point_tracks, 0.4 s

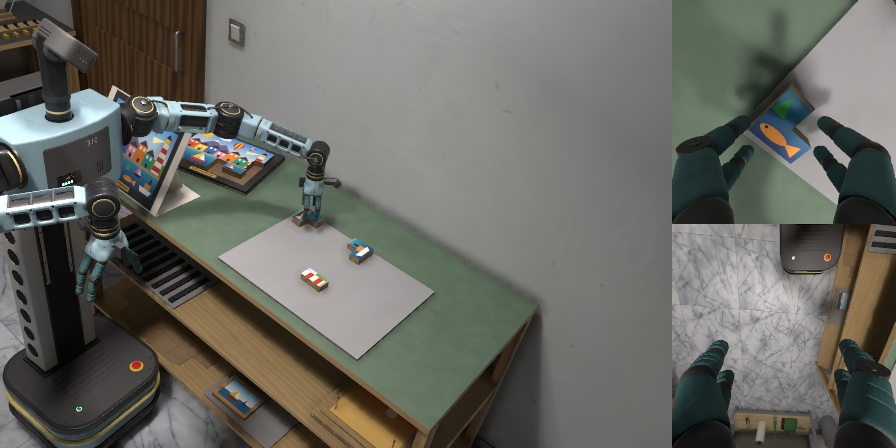R -510 122 1411, -15 79 60, 56 -43 71, 112, tips 19 -66 131, 19 66 131, -19 66 131, -19 -66 131. L -89 -49 2129, -15 79 60, 7 61 -79, 68, tips 18 42 131, 19 -42 131, -19 -42 131, -19 42 131. Base. Camera 1301, 15 -79 -59
0: (105.3, 235.8, 1.340)
1: (84.3, 291.9, 1.365)
2: (132.1, 263.4, 1.458)
3: (0.019, -0.066, 0.131)
4: (0.019, 0.066, 0.131)
5: (-0.019, 0.066, 0.131)
6: (-0.019, -0.066, 0.131)
10: (313.5, 179.2, 2.057)
11: (309.5, 216.3, 2.094)
12: (308.5, 200.9, 2.164)
13: (0.018, 0.042, 0.131)
14: (0.019, -0.042, 0.131)
15: (-0.019, -0.042, 0.131)
16: (-0.019, 0.042, 0.131)
base: (0.000, 0.000, 0.000)

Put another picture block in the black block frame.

0: (105.3, 235.8, 1.340)
1: (84.3, 292.0, 1.365)
2: (132.2, 263.4, 1.458)
10: (312.5, 181.4, 2.062)
11: (308.5, 218.5, 2.098)
12: (307.6, 203.0, 2.168)
13: (0.018, 0.043, 0.131)
14: (0.019, -0.043, 0.131)
